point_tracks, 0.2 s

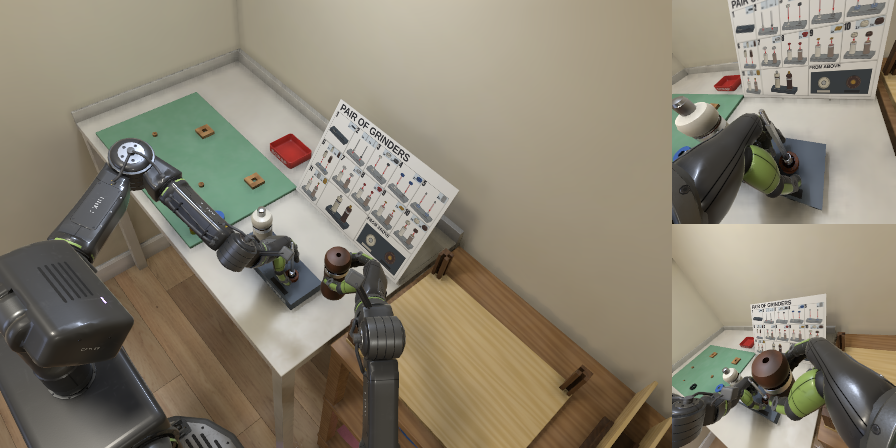R 6 93 1000, -66 -8 75, 65 -56 51, 41, tips 15 17 124, 24 73 125, 6 74 125, -10 43 56, -22 42 51. L -109 112 1247, 29 67 68, -25 74 -62, 36, tips 15 -12 125, 15 -82 126, 6 -44 74, -10 -40 66, -21 -39 59. Base. Camera 1113, 7 -63 -78
0: (382.4, 280.5, 0.910)
1: (327.9, 279.9, 0.984)
2: (347.9, 260.9, 1.015)
3: (0.015, 0.017, 0.124)
4: (0.024, 0.073, 0.125)
5: (0.006, 0.074, 0.125)
6: (-0.010, 0.043, 0.056)
7: (-0.022, 0.042, 0.051)
10: (272.1, 236.6, 1.165)
11: (287.1, 277.6, 1.229)
12: (294.0, 259.5, 1.264)
13: (0.015, -0.012, 0.125)
14: (0.015, -0.082, 0.126)
15: (0.006, -0.044, 0.074)
16: (-0.010, -0.040, 0.066)
17: (-0.021, -0.039, 0.059)
base: (0.000, 0.000, 0.000)

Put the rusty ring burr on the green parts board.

0: (382.3, 280.4, 0.910)
1: (330.3, 277.4, 0.988)
2: (345.4, 263.1, 1.011)
3: (0.017, 0.049, 0.115)
4: (0.022, 0.059, 0.122)
5: (0.005, 0.057, 0.119)
6: (-0.011, 0.042, 0.056)
7: (-0.021, 0.041, 0.052)
10: (272.0, 239.9, 1.175)
11: (286.9, 280.4, 1.239)
12: (293.7, 262.2, 1.274)
13: (0.015, -0.011, 0.125)
